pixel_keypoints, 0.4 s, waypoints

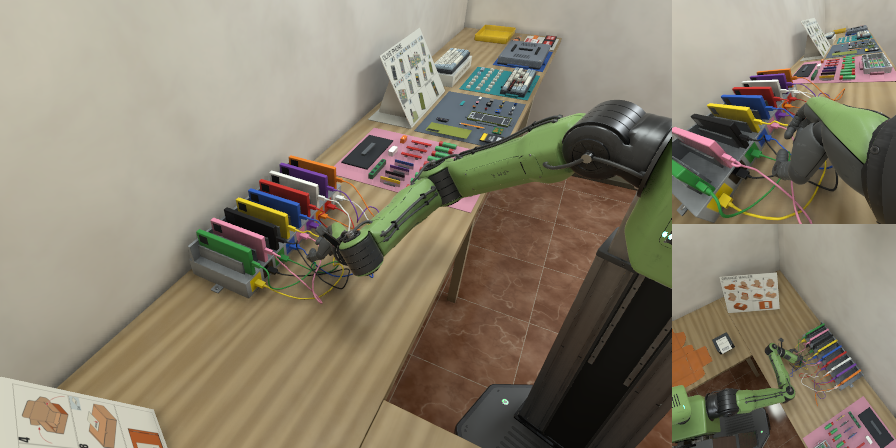R -53 59 1010, -65 39 65, 35 -60 72, 10, tips 18 30 106, 18 65 108, 6 44 75, -10 40 67. Base. Camera 789, -2 -78 -63

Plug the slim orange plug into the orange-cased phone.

R508509506471542506478529510t500500500i500500500m501500501r500500499 B500500500
